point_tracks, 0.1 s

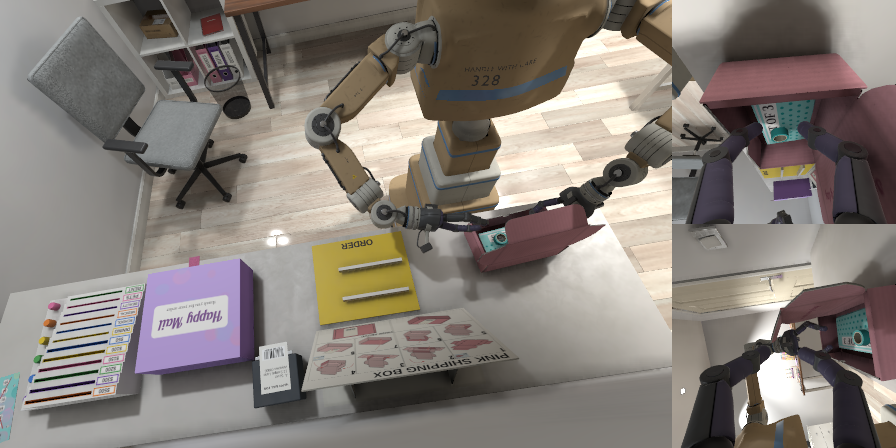R 354 3 813, 99 11 -10, 7 27 96, 31, tips 0 -24 146, 0 24 147. L 575 10 925, -38 55 75, 19 84 -52, 41, tips 0 24 146, 0 -34 149. Base. Camera 1767, -12 -44 -89
0: (428.2, 218.8, 0.826)
1: (481.0, 221.2, 0.788)
2: (473.8, 226.7, 0.838)
3: (0.000, -0.024, 0.146)
4: (0.000, 0.024, 0.147)
10: (577.5, 201.0, 0.836)
11: (543.7, 235.6, 0.910)
12: (532.6, 217.4, 0.941)
13: (0.000, 0.024, 0.146)
14: (0.000, -0.034, 0.149)
base: (0.000, 0.000, 0.000)

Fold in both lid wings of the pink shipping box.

0: (423.2, 218.6, 0.792)
1: (475.5, 230.3, 0.771)
2: (465.8, 228.5, 0.824)
3: (0.000, -0.025, 0.146)
4: (0.000, 0.024, 0.146)
10: (601.3, 190.5, 0.807)
11: (562.2, 225.6, 0.880)
12: (551.9, 210.0, 0.907)
13: (0.000, 0.024, 0.147)
14: (0.000, -0.024, 0.146)
